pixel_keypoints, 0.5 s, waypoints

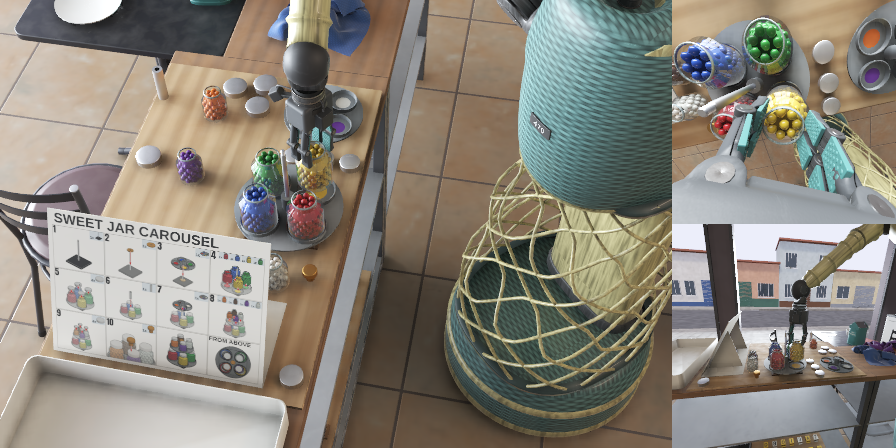R -48 -155 1872, 2 60 80, 68 -60 43, 49. Base. Camera 2388, -3 -60 -80

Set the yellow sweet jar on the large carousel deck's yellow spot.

R474331507467403508485382504 B500500500
